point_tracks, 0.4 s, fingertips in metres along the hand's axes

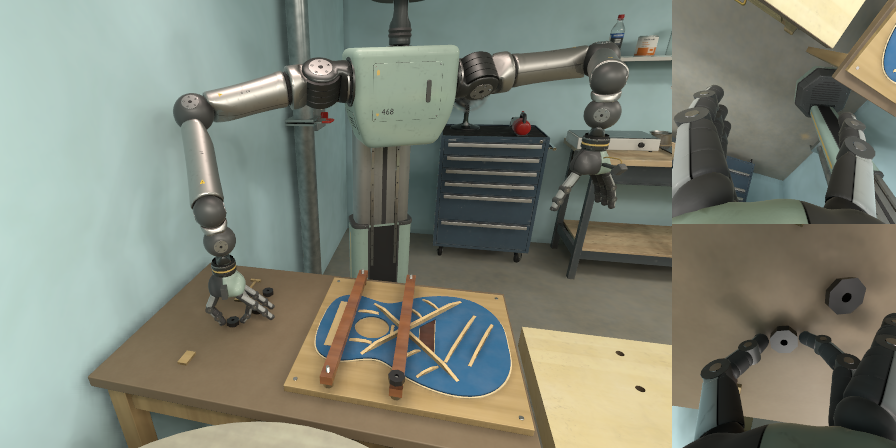R -276 253 1048, 3 91 41, 99 -8 12, 35, tips 0 -27 145, 23 103 129, 0 25 146, -23 102 129. L 654 -57 1050, 3 91 41, -98 10 -14, 126, tips 0 76 145, 23 -74 147, 0 -74 147, -23 -74 147. Base. Camera 670, -3 -91 -41
0: (225.3, 279.4, 0.999)
1: (221.1, 318.9, 1.045)
2: (242.2, 316.6, 1.052)
3 thumb: (0.000, -0.027, 0.145)
4 index: (0.023, 0.103, 0.129)
5 middle: (0.000, 0.025, 0.146)
6 ring: (-0.023, 0.102, 0.129)
10: (590.2, 157.8, 1.000)
11: (555.0, 204.4, 1.039)
12: (603.9, 199.1, 1.060)
13 thumb: (0.000, 0.076, 0.145)
14 index: (0.023, -0.074, 0.147)
15 middle: (0.000, -0.074, 0.147)
16 ring: (-0.023, -0.074, 0.147)
base: (0.000, 0.000, 0.000)

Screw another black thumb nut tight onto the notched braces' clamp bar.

0: (225.3, 279.4, 0.999)
1: (225.5, 318.4, 1.046)
2: (237.9, 317.0, 1.050)
3 thumb: (0.000, -0.014, 0.142)
4 index: (0.023, 0.100, 0.131)
5 middle: (0.000, 0.005, 0.141)
6 ring: (-0.023, 0.098, 0.132)
10: (590.2, 157.8, 1.000)
11: (554.9, 204.3, 1.039)
12: (603.8, 199.1, 1.060)
